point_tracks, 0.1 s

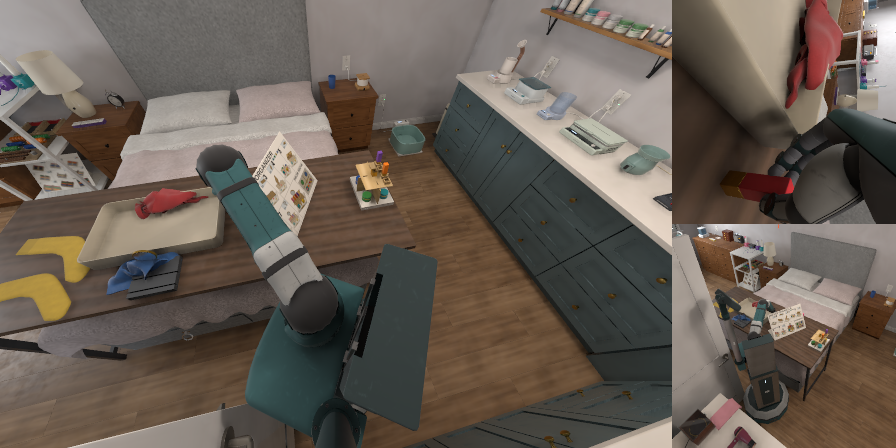R -478 -142 1034, 18 -1 98, -98 -12 17, 15, tips 14 30 124, 21 60 126, 4 61 125. Base. Head -70 55. Camera 1648, 0 -57 -82
0: (212.9, 188.7, 0.916)
1: (234.8, 192.7, 1.031)
2: (228.0, 192.0, 1.037)
3: (0.014, 0.030, 0.124)
4: (0.021, 0.060, 0.126)
5: (0.004, 0.061, 0.125)
base: (0.000, 0.000, 0.000)
head: (-1.221, 0.958)

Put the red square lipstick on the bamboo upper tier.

0: (211.4, 186.4, 0.906)
1: (232.3, 190.6, 1.022)
2: (228.3, 190.1, 1.025)
3: (0.015, 0.039, 0.122)
4: (0.021, 0.053, 0.124)
5: (0.004, 0.059, 0.124)
head: (-1.220, 0.959)
